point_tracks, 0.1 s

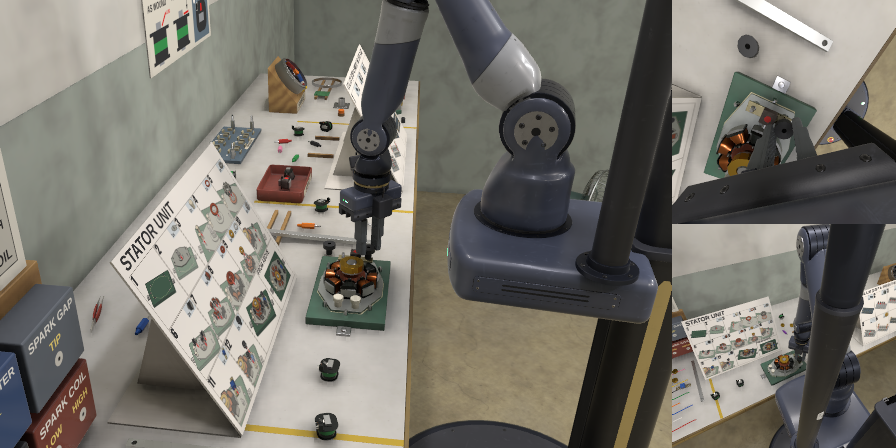R 62 40 1276, -2 89 46, 81 -25 52, 25. Base. Camera 1483, 2 -89 -46
0: (370.2, 186.3, 1.222)
1: (358.2, 247.5, 1.265)
2: (376.8, 241.2, 1.288)
base: (0.000, 0.000, 0.000)

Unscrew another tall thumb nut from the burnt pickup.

0: (370.6, 186.7, 1.221)
1: (358.6, 250.4, 1.255)
2: (377.1, 239.1, 1.296)
